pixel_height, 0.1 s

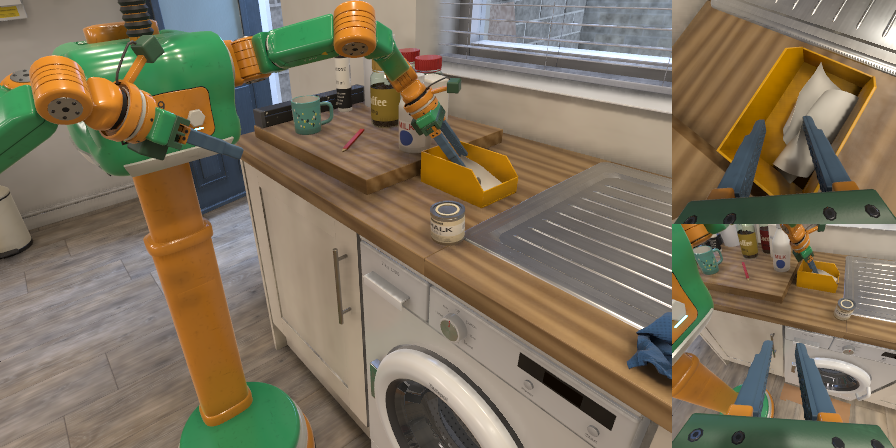R -177 222 629, 51 56 65, 75 8 -66, 28. L 251 398 955, 57 82 -8, -32 14 -94, 46. Camera 457, -3 50 87, 100 7 0

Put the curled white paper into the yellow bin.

R254151213496508501500 L456145087500497500500
